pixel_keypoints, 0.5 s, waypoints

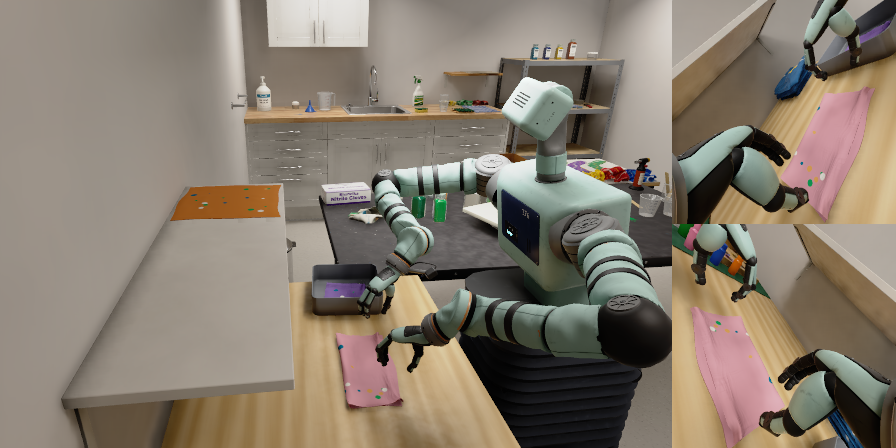R 99 219 1133, -15 94 30, -84 4 -54, 40, tips 13 13 104, 17 66 105, 3 66 105. L 130 292 957, -16 89 42, 94 27 -23, 40, tips 13 -13 104, 18 -65 106, 3 -66 105. Base. Camera 1504, 0 -92 -38

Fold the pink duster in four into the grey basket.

R520584454523643470511662446t500500500i500500500m500500500 L557622548560699536543678557t500501500i500500500m500500500
